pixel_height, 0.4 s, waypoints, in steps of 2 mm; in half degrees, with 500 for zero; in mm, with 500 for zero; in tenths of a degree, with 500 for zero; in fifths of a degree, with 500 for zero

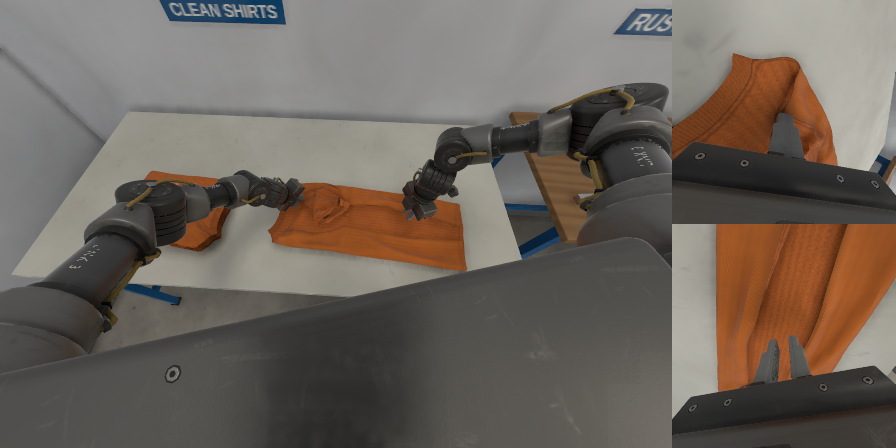R 238 670 395, -5 100 8, 32 9 -94, 15. L -136 745 517, 28 82 50, 67 -54 50, 0. Base. Head -12 62. Camera 765, 0 88 47, 100 0 0

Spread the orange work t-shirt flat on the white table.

R375213047505487503504 L299196009500500500500 B500500500
